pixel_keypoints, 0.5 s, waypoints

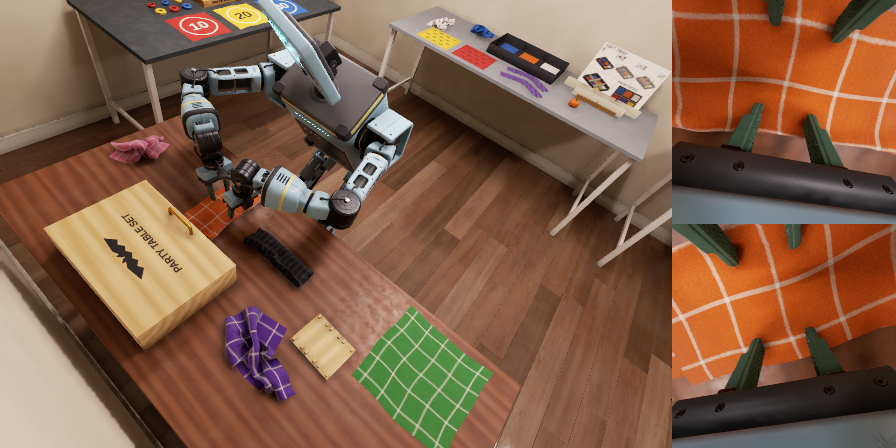R -412 -109 1283, -5 72 69, -68 48 -55, 50. L -340 -47 1250, -33 49 80, 66 -48 57, 50. Base. Camera 1005, 19 -62 -76

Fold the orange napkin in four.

R378412502391449499377459504 L406450502409474499394486504 B500500500
